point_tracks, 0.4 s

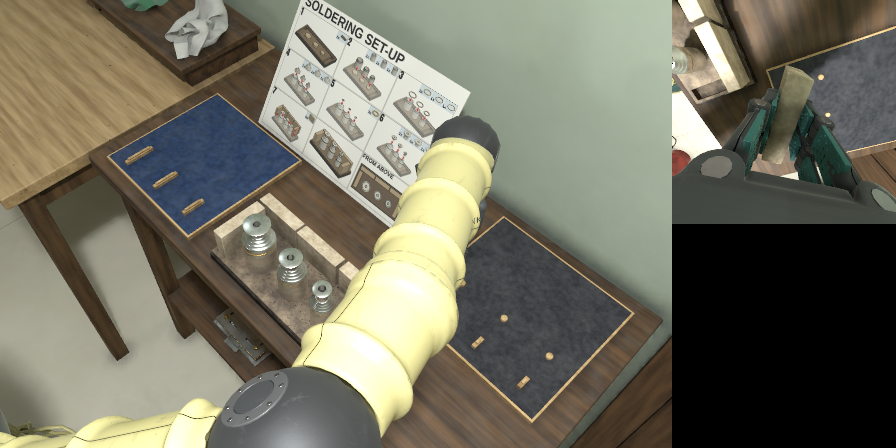R 160 48 971, 0 60 80, 99 -11 8, 24. Camera 977, 0 -61 -79
0: (450.5, 205.3, 0.875)
1: (425.4, 255.9, 0.969)
2: (453.1, 252.7, 0.973)

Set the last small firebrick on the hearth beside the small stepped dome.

0: (433.6, 212.3, 0.867)
1: (412.7, 260.0, 0.963)
2: (434.3, 262.3, 0.961)
